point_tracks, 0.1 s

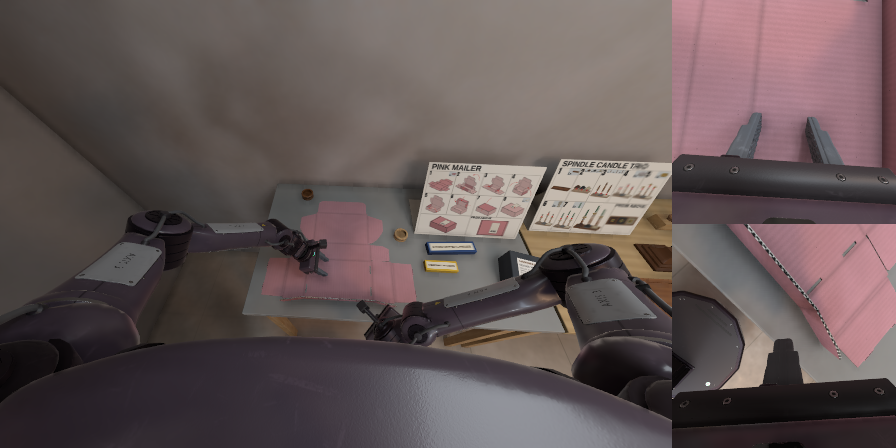R 135 303 718, 3 18 98, 65 -75 12, 0. L -43 164 860, 50 50 70, -5 83 -55, 49. Base. Camera 824, 0 -56 -83
0: (384.1, 328.0, 0.600)
1: (375.1, 320.1, 0.716)
2: (379.0, 315.0, 0.719)
10: (305.1, 252.9, 0.776)
11: (323.0, 274.3, 0.841)
12: (324.5, 257.3, 0.880)
base: (0.000, 0.000, 0.000)

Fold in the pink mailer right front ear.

0: (384.9, 327.3, 0.629)
1: (375.9, 319.4, 0.746)
2: (379.8, 314.7, 0.749)
10: (305.1, 254.5, 0.782)
11: (322.6, 275.6, 0.848)
12: (324.1, 258.7, 0.887)
